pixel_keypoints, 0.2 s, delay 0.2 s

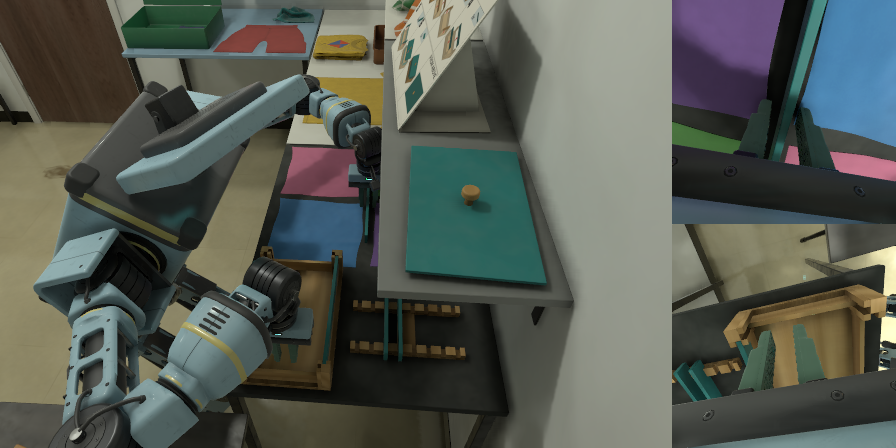R -94 245 863, 3 73 69, -100 -4 8, 20. L 94 -63 1337, 3 71 70, -100 -4 8, 26. Base. Camera 910, -3 -72 -70

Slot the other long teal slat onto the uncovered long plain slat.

R441640496459697496438695496 L532419501
